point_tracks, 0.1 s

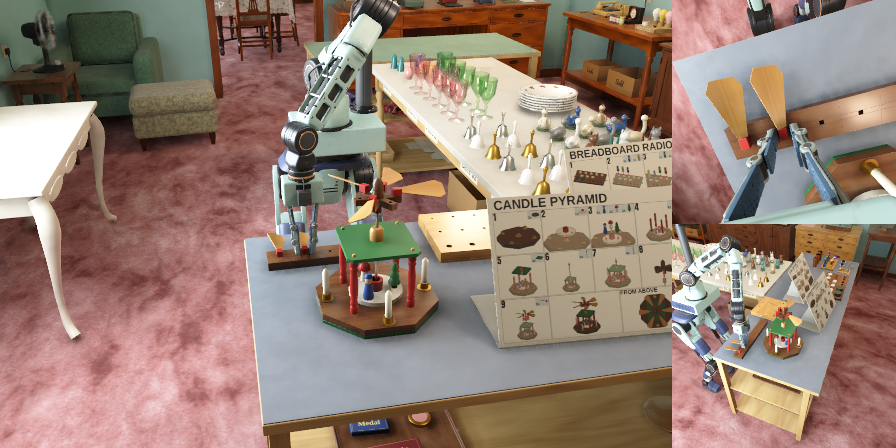R -78 54 1556, 2 91 42, 98 -9 15, 24. Base. Camera 794, -2 -89 -45
0: (301.7, 200.3, 1.505)
1: (295.0, 245.5, 1.552)
2: (312.5, 243.8, 1.559)
base: (0.000, 0.000, 0.000)

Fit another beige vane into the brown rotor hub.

0: (301.7, 200.3, 1.506)
1: (298.4, 245.1, 1.554)
2: (309.1, 244.1, 1.558)
